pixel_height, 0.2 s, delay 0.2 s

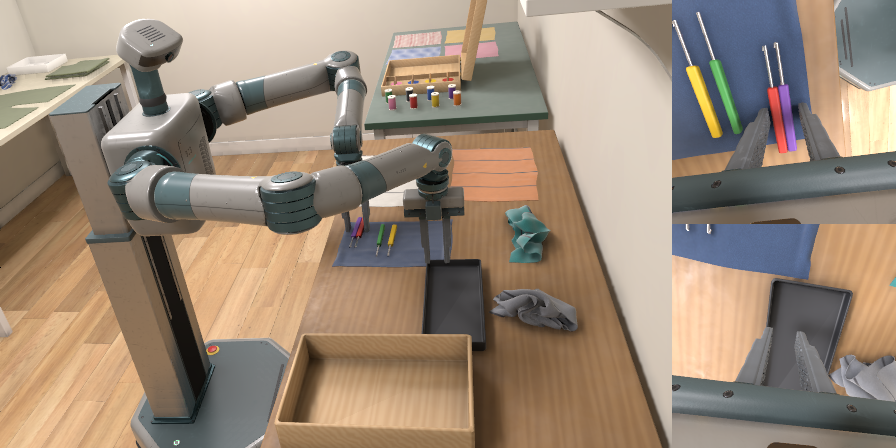R 127 811 1206, 0 100 0, 99 0 -16, 32. L -55 879 1495, 0 100 0, -97 0 22, 41. Base. Camera 895, -7 50 86, 99 13 0

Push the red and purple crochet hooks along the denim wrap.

R436255084500500500500 L356226016500500499490 B500500500
